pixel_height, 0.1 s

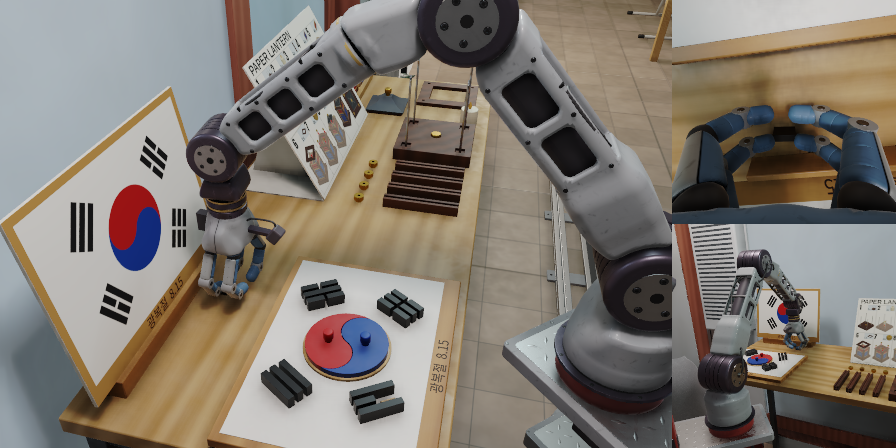R -159 652 774, 0 100 0, -34 0 -94, 14, tips 18 -17 129, 18 13 128, -18 19 131, -18 -19 131. Base. Camera 666, 0 57 82, 100 0 0

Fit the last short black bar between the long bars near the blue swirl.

R236281022500501500498t500501499i500499499m500494497r500506497 B500500500
